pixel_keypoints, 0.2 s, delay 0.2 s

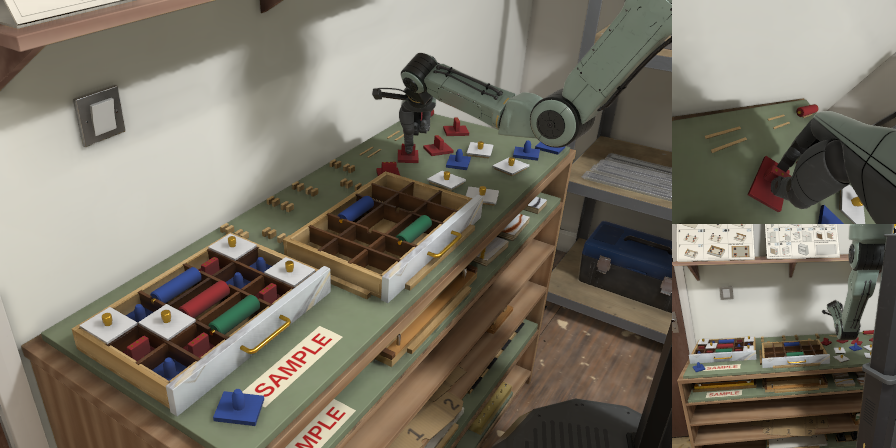R 188 -204 1744, 0 86 52, 14 -51 85, 0, tips 19 43 149, 21 70 150, 8 52 88, -13 49 78. Base. Camera 777, -1 -86 -51

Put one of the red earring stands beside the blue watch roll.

R574295484571365485571361485t501509497i501492498m500500494r500500494 B500500500
